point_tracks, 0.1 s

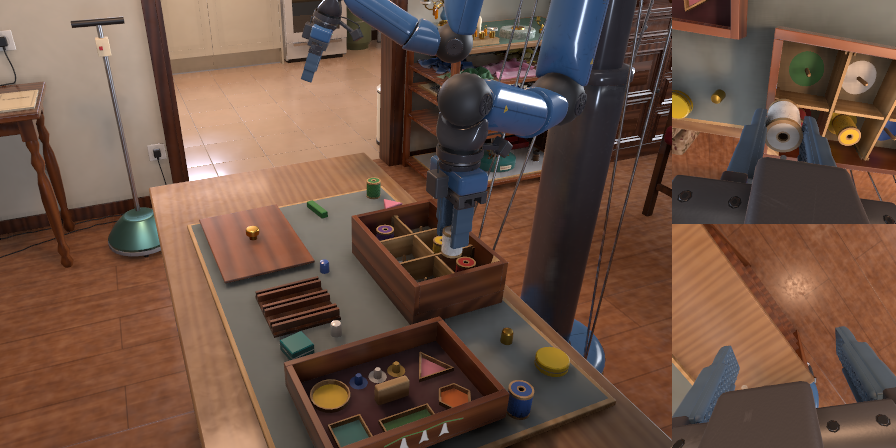R -68 -402 1542, -31 81 50, 9 -50 86, 94. L 189 16 954, 2 87 49, -35 -45 82, 33. Base. Camera 1436, -2 -87 -50
0: (323.2, 25.1, 1.482)
1: (306.2, 75.9, 1.493)
2: (312.0, 64.0, 1.591)
10: (457.6, 164.7, 0.895)
11: (443.6, 225.3, 0.975)
12: (460.2, 240.5, 0.932)
base: (0.000, 0.000, 0.000)

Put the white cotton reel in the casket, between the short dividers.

10: (432.8, 160.1, 0.934)
11: (421.8, 219.5, 1.012)
12: (435.6, 232.2, 0.974)
